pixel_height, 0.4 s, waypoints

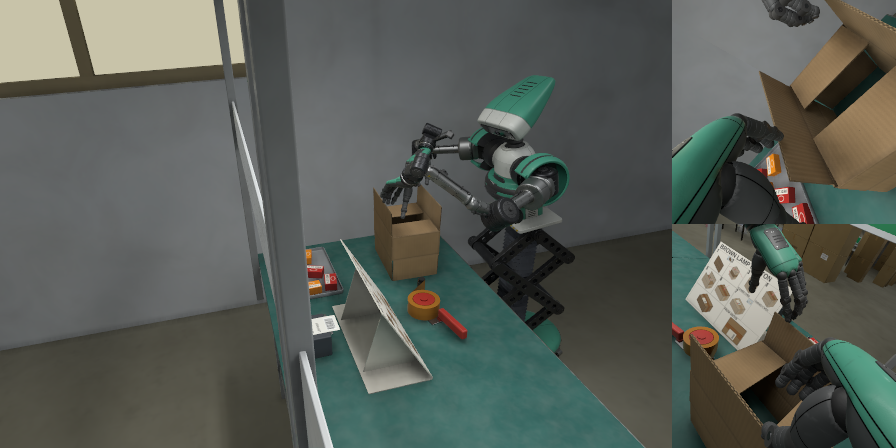R 300 705 1730, 6 93 -36, -76 -19 -62, 38, tips 15 20 124, 21 72 125, 4 72 125, -13 72 122, -27 76 109. L 181 713 1523, -25 97 -4, 23 2 -97, 96, tips 15 13 123, 21 -106 124, 4 -106 125, -12 -107 121, -28 -104 102. Base. Camera 1021, -2 45 89, 100 5 0

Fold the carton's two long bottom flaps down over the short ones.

R432186312484547487493t500502500i500500500m500499500r500499500l500498500 L387215283498500508500t500500500i500500500m500500500r500500500l500499500 B500500500
